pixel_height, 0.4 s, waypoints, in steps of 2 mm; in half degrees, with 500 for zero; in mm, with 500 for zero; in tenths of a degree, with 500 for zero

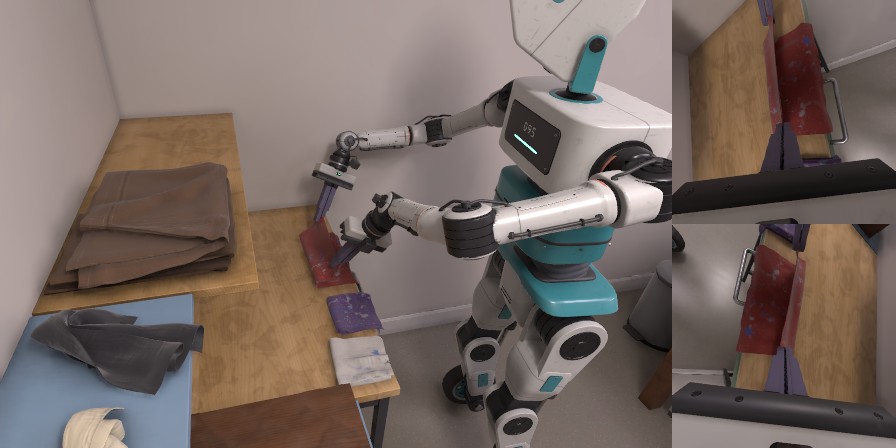R -35 745 1155, -32 82 -47, -86 -46 -22, 2. L 23 744 932, -50 83 23, 86 46 21, 2. Base. Camera 1575, 1 55 83, 100 -3 0

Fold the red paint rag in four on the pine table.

R323220408499500503498 L343265408499500503501 B500500500
